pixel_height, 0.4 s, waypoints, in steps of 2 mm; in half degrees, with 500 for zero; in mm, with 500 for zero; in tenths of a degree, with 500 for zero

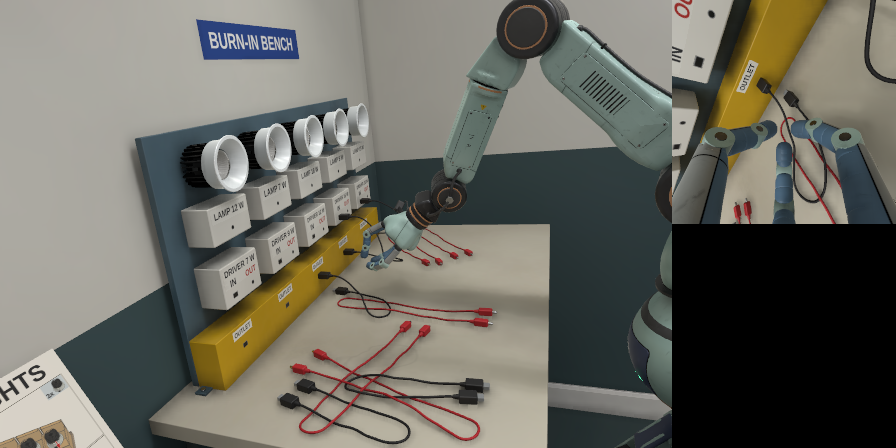R 32 402 1094, -71 64 29, 59 77 -24, 18, tips 0 -17 145, 15 8 145, -14 9 145. Base. Camera 1298, -3 27 96, 99 13 0

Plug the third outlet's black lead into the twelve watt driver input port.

R377271433497501493506t500497501i503501501m497501501
